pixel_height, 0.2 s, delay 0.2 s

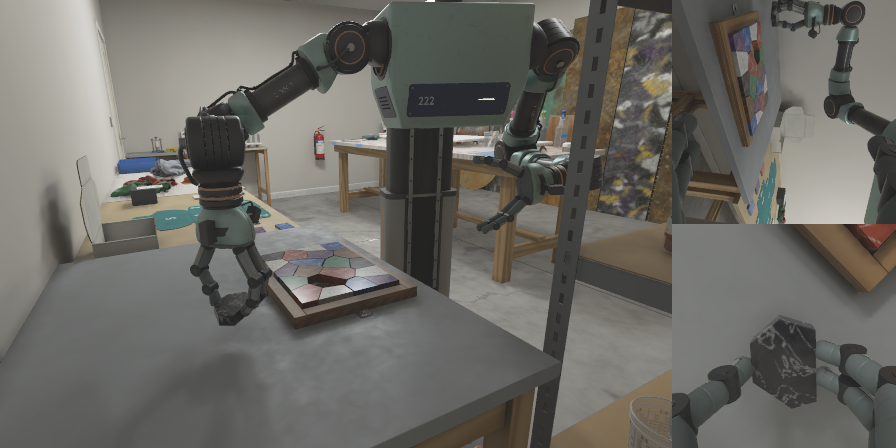R -166 262 530, 0 100 0, 94 1 -35, 45, tips 0 -32 145, 12 30 146, -12 31 146. L 308 167 798, -98 15 -15, -15 -99 2, 126, tips 0 75 145, 12 -74 147, -12 -74 147. Base. Camera 328, -1 27 96, 100 3 0

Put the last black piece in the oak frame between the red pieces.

R291279067500415499486t500510498i500493498m500492498 L482194162 B500500500
